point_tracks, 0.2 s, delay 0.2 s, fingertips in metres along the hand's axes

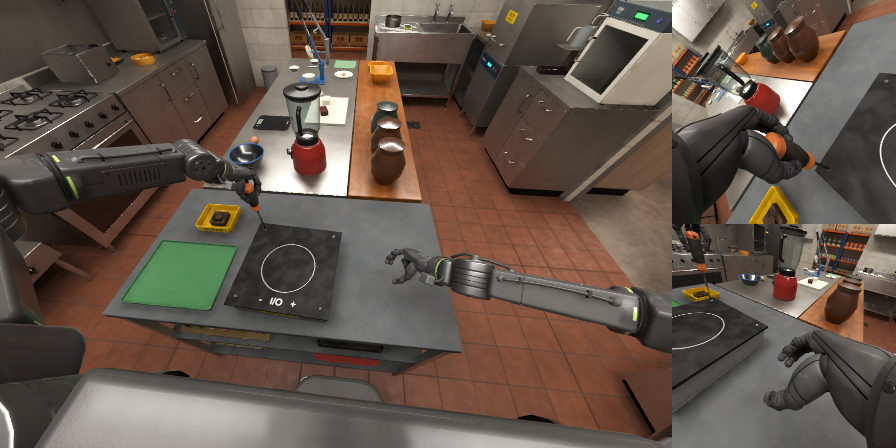R 153 126 602, -52 57 64, -11 -78 61, 44, tips 13 11 105, 20 68 105, 6 68 105, -8 34 55, -18 33 50. L -252 -86 668, -1 64 77, -46 68 -57, 25, tips 14 -19 104, 20 -56 105, 5 -57 105, -9 -36 47, -18 -35 43. Base. Head 6 52. Camera 723, 0 -62 -78
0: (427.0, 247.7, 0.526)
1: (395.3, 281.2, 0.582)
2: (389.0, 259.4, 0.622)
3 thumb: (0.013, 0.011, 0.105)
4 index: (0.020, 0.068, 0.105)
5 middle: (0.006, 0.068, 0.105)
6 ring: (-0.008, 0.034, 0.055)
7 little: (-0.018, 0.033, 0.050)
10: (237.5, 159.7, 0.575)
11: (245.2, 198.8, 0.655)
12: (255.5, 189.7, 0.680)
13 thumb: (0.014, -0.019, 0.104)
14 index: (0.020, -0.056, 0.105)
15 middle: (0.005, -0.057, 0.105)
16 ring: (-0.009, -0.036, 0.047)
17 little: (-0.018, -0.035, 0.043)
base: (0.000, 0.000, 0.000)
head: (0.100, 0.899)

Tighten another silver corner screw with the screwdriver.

0: (426.6, 247.4, 0.526)
1: (395.0, 280.9, 0.583)
2: (388.7, 259.1, 0.622)
6 ring: (-0.008, 0.034, 0.054)
10: (236.9, 160.7, 0.577)
11: (245.3, 195.2, 0.669)
12: (255.6, 193.4, 0.674)
13 thumb: (0.014, -0.039, 0.098)
14 index: (0.018, -0.047, 0.103)
15 middle: (0.005, -0.049, 0.103)
16 ring: (-0.009, -0.036, 0.046)
